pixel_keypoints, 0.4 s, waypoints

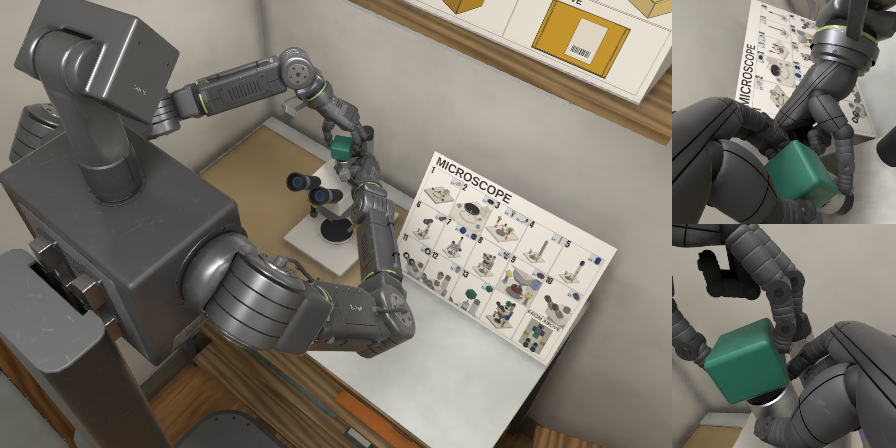R 19 -136 1430, -63 -22 74, 66 -65 37, 17, tips 13 19 104, 13 60 105, 5 38 53, -8 34 48, -18 34 43. L 15 -169 1391, 3 59 80, -96 -22 19, 37, tips 13 -14 104, 19 -64 105, 5 -63 105, -9 -36 47, -18 -35 42. Base. Camera 1278, 0 -62 -78

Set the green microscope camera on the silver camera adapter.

R545420500504411502511401498t503531489i504469488m500500500r499501499l500501499 L505319499496377498516384500t501480495i499509499m499509498r500501500l500500500
